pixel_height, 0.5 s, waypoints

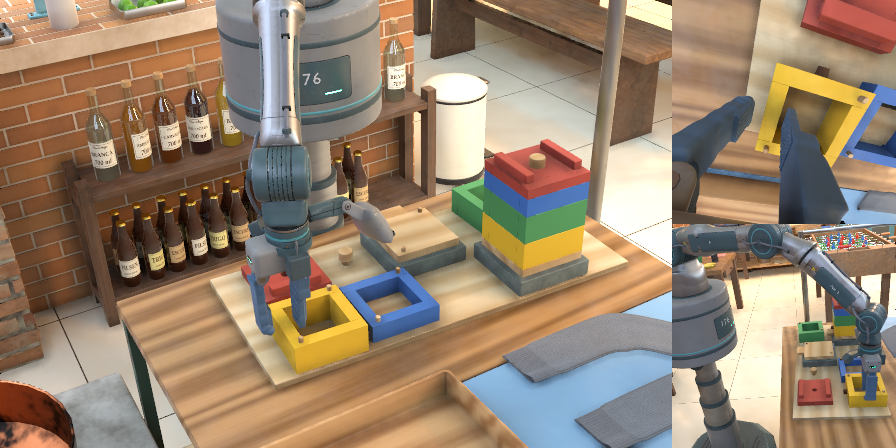R -104 808 1062, 0 100 1, 91 0 41, 38. Camera 879, -3 52 85, 100 5 0

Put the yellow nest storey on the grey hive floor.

R295326051499500499500
